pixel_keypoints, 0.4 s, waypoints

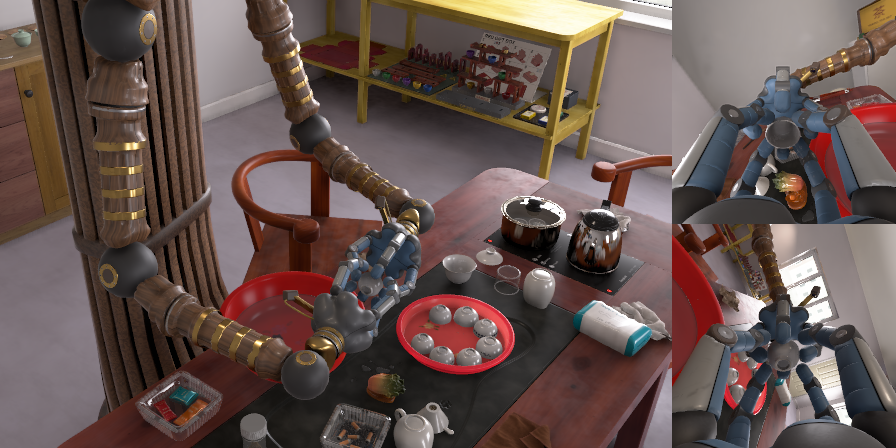R 65 123 1499, 41 -47 78, 85 -11 -52, 61, tips 0 -40 179, 40 0 179, 0 40 179, -40 0 179. L 69 117 1510, -41 47 -78, -84 -54 12, 41, tips 0 29 179, 32 0 178, 1 -32 178, -31 -1 179. Base. Camera 1108, 2 -85 -52

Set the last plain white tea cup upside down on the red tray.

R507643500517593498546590502t500507500i495500500m500494500r506500500 L554541500523577499543595501t500496498i494500497m501507497r507500497 B500500500
